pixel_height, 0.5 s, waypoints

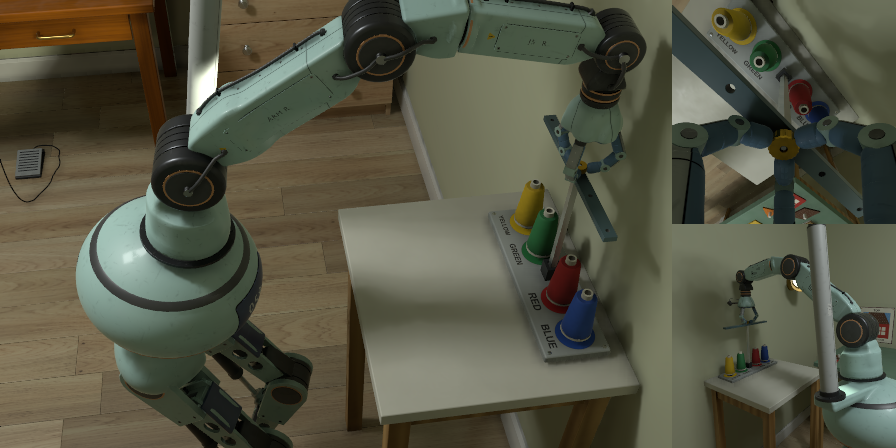R 407 920 1046, 0 100 0, 44 0 -90, 20, tips 0 -19 131, 16 9 132, -15 9 132. Base. Camera 1198, 0 71 71, 100 0 0

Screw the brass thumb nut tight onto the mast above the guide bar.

R577169278500459500509t500496500i503503501m496502501 B500500500
